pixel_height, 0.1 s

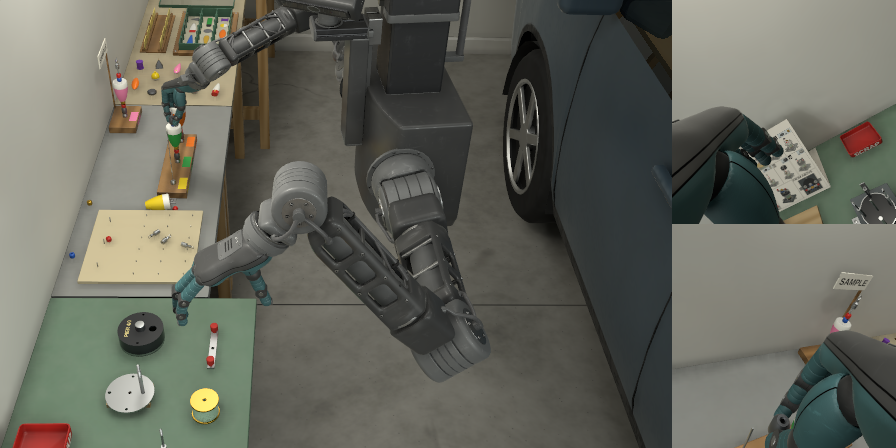R -385 1167 1766, -16 97 -18, -73 0 68, 3, tips 14 33 125, 16 58 126, 7 45 62, -10 42 56. L -129 837 800, 0 100 0, 99 0 15, 96, tips 15 12 123, 21 -106 124, 4 -106 125, -13 -107 122. Base. Camera 1389, 2 65 76, 100 -4 0

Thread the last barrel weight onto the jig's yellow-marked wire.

R171118221500500500497t502516495i502486495m500500500r500500500 L224301551 B500500500
